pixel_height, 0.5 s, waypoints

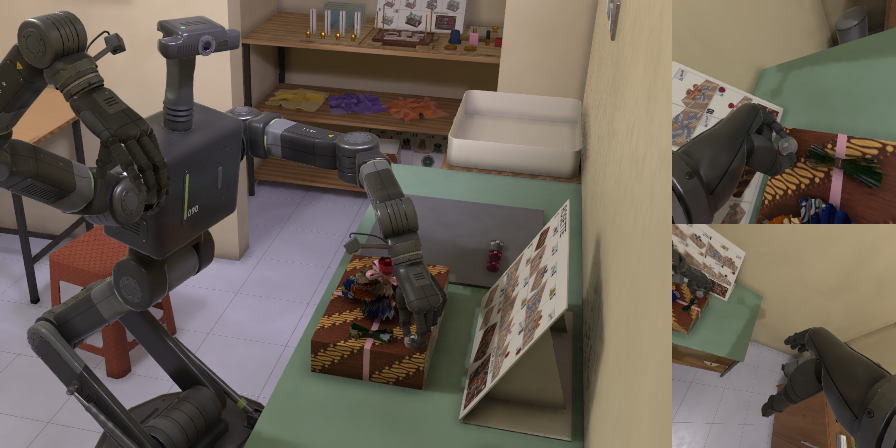R -290 495 1117, 0 100 0, 87 0 -49, 96, tips 15 -12 123, 21 106 124, 4 106 125, -13 107 122, -28 104 102. L 152 885 1295, 0 100 0, -44 0 90, 14, tips 15 -27 124, 15 -67 125, 6 -45 63, -10 -43 55, -22 -42 51. Base. Camera 977, 1 45 89, 100 -1 0

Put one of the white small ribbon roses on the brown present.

R131179482500500500500 L411336090500500500502t500501500i500498500m500500500r500500500l501501501 B500500500
